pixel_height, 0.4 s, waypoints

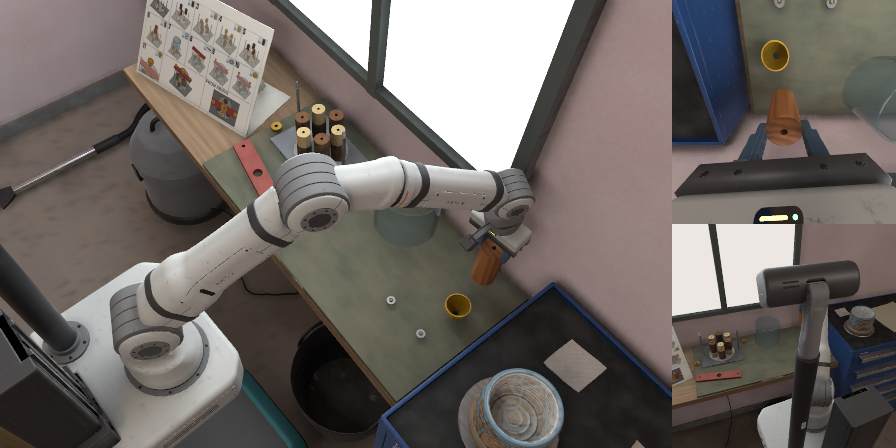R 327 1093 652, 11 99 10, -68 0 74, 48. Base. Camera 1285, 0 84 55, 100 0 0

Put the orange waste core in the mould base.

R438201275500500500490
